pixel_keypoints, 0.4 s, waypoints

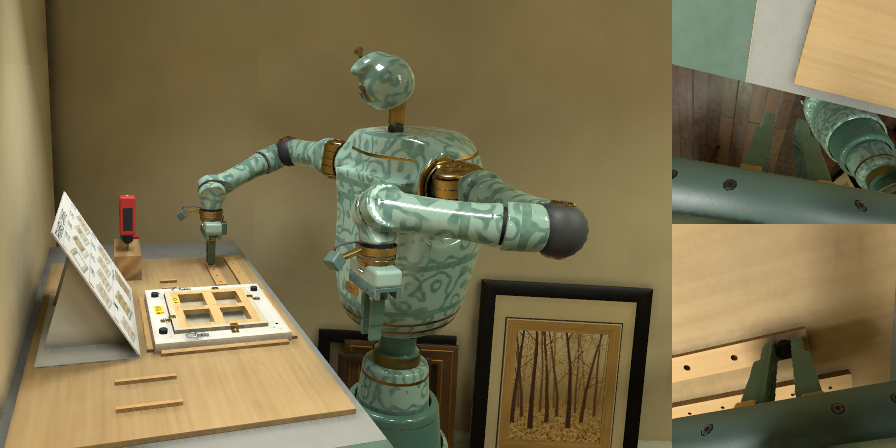R -375 105 1862, -6 97 23, -34 -23 91, 16. L 59 180 1057, -5 97 22, -36 -23 91, 21. Base. Camera 1450, 5 -97 -22

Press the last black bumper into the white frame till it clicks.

R375488500376548503374545495 L537555500529649500539663500 B500500500
